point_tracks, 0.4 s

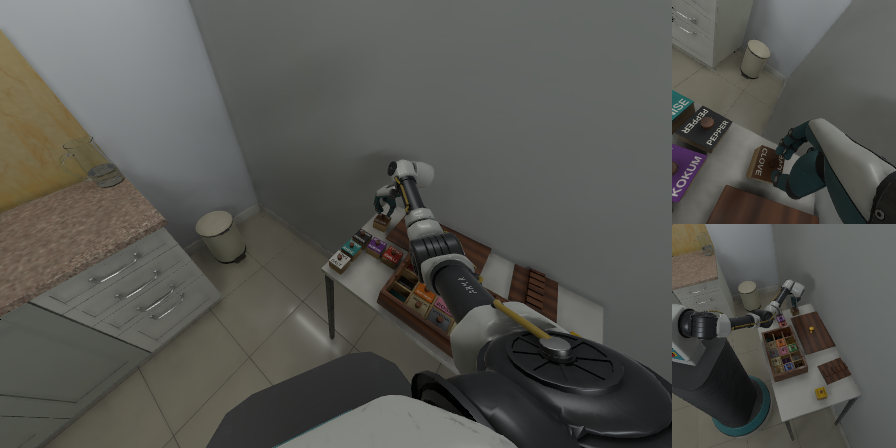R 190 -47 878, 9 74 67, -68 -45 58, 22, tips 15 28 124, 24 65 125, 7 66 125, -10 40 66, -21 39 60. Base. Camera 699, 0 -68 -74
0: (385.6, 184.8, 0.797)
1: (388.0, 213.2, 0.866)
2: (379.3, 208.6, 0.890)
3: (0.015, 0.028, 0.124)
4: (0.024, 0.065, 0.125)
5: (0.007, 0.066, 0.125)
6: (-0.010, 0.040, 0.066)
7: (-0.021, 0.039, 0.060)
base: (0.000, 0.000, 0.000)

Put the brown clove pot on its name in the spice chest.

0: (385.2, 186.4, 0.802)
1: (387.6, 214.4, 0.870)
2: (378.9, 209.9, 0.895)
6: (-0.010, 0.040, 0.065)
